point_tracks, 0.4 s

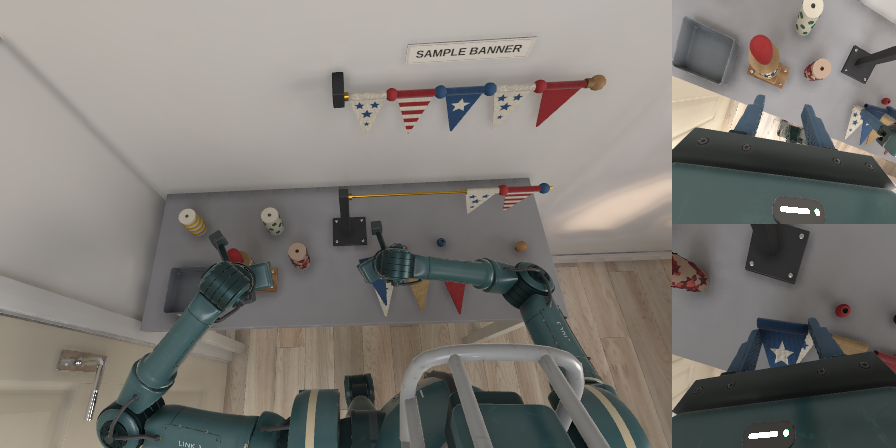R 98 99 937, -12 8 99, 86 -48 15, 65. L -181 114 782, -2 8 100, 98 -21 4, 52. Base. Camera 990, -5 -42 -91
0: (384.7, 262.3, 0.818)
1: (358.8, 269.2, 0.931)
2: (386.5, 252.9, 0.943)
10: (237.9, 280.0, 0.663)
11: (267.9, 272.1, 0.784)
12: (235.2, 279.4, 0.781)
base: (0.000, 0.000, 0.000)

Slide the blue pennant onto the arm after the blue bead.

0: (430.3, 258.7, 0.783)
1: (398.0, 261.8, 0.898)
2: (425.8, 245.7, 0.906)
10: (238.0, 280.1, 0.663)
11: (267.9, 272.2, 0.784)
12: (235.2, 279.4, 0.781)
